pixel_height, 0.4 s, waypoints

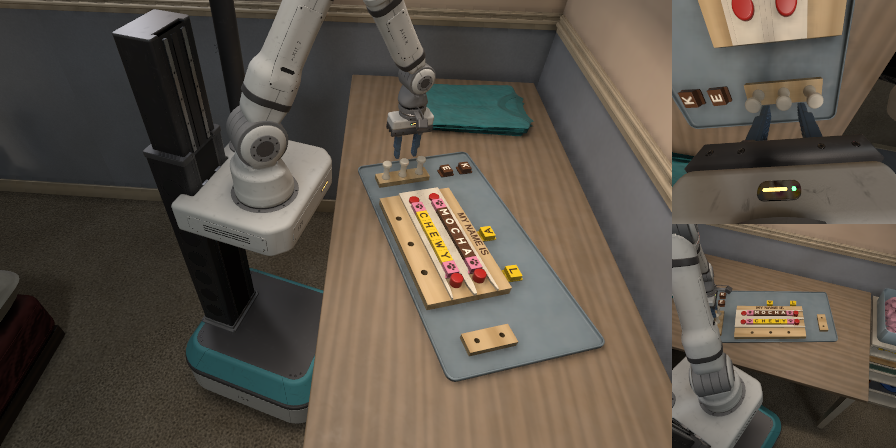R 195 726 991, 0 100 1, -97 0 -23, 38. Base. Camera 826, 0 71 70, 100 -1 0

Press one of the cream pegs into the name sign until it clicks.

R404160072499500500500 B500500500
